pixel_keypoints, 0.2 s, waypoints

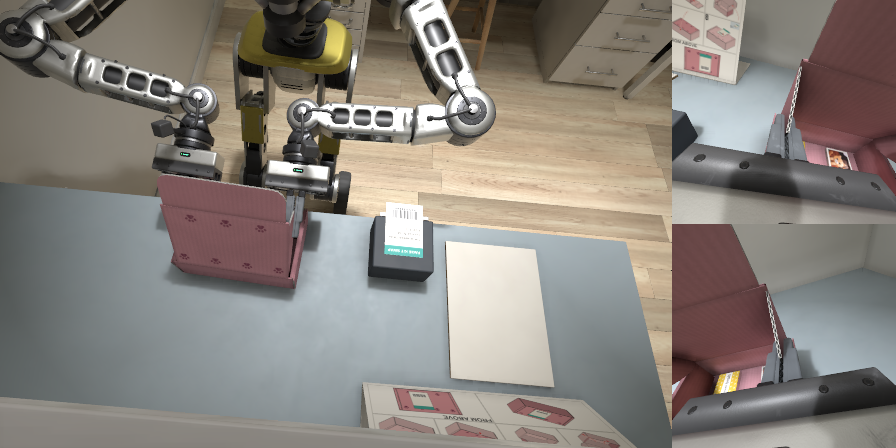R -284 -16 683, -16 98 -7, -99 -16 2, 2. L -80 12 682, -11 99 -7, -99 -12 -3, 2. Base. Camera 1586, 5 -39 -92

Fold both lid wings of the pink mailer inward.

R362396551352485526343483525 L465417550452507524461508523 B500500500
